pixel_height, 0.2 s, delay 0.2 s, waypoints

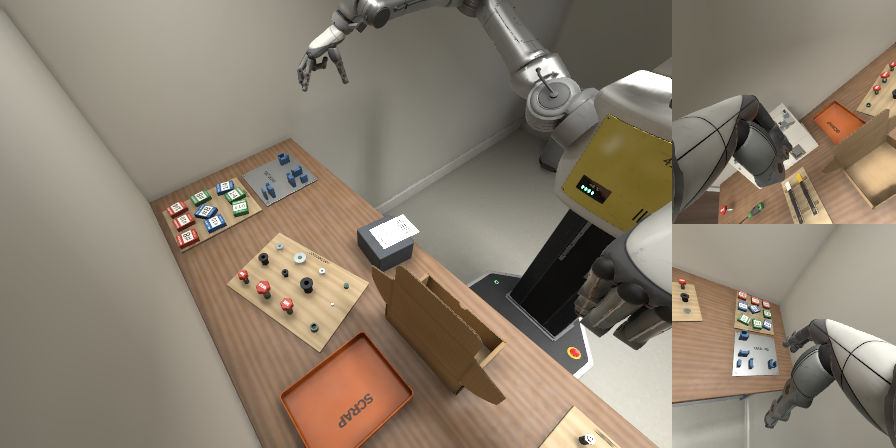R -66 422 924, 0 100 0, -100 0 -8, 104, tips 9 -10 133, 26 112 135, 7 113 135, -11 44 72. L 229 306 140, 0 100 0, 87 0 50, 0, tips 23 -48 86, 18 -52 135, 6 -47 80, -11 -44 72. Base. Camera 748, -6 75 65, 100 8 0

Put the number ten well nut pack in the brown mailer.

R324082326500499501500t500500500i499500500r500500500 L590307441500500500500t500500500i500500500m500500500r500500500 B499477519
